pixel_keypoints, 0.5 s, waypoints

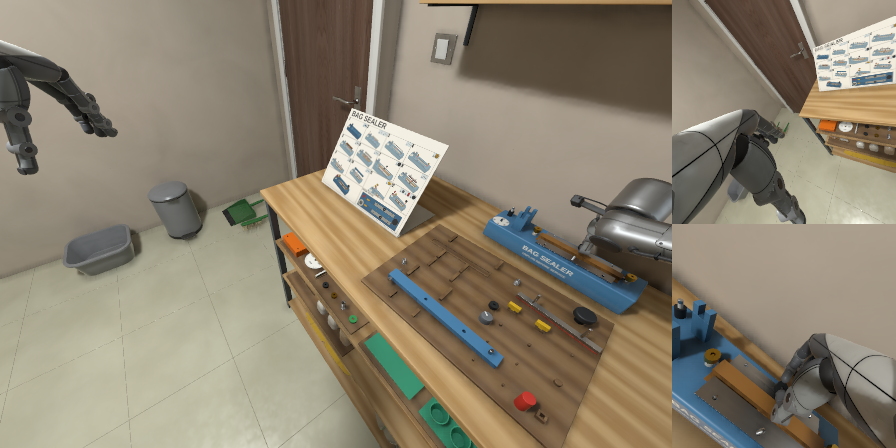R 650 60 687, 1 75 66, 76 -43 48, 5, tips 17 35 121, 19 65 124, 7 48 72, -11 45 64. L -373 -113 372, 0 76 64, -6 64 -76, 104, tips 9 10 133, 25 -112 135, 6 -113 135, -11 -113 131. Base. Camera 568, 0 -76 -65

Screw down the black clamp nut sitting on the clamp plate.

R774478508740532516748534491t499502499i501496499m500500501r500500501 L170228503 B500500500
